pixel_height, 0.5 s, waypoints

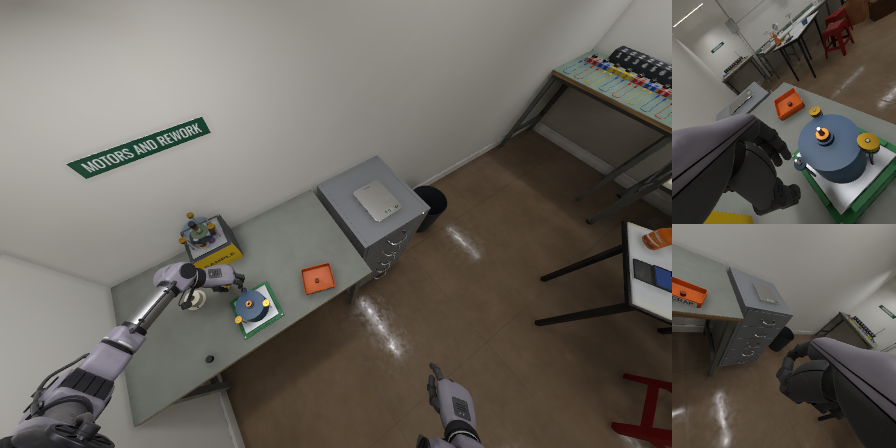R 260 773 -77, 0 100 0, 31 0 95, 0, tips 32 78 94, 26 110 121, 5 41 64, -11 37 59, -27 36 54. L -387 885 236, 0 100 -1, -93 -1 -38, 33, tips 15 -23 124, 23 -71 125, 5 -71 125, -11 -40 66, -27 -38 60. Base. Camera 1019, 0 87 50, 100 0 0

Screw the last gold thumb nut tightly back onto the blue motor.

R433392246500500500500i500500500m500500500r500500500l500500500 L219282088502392500499t500500500i500499500m500500500r500500500l500500500 B500500500
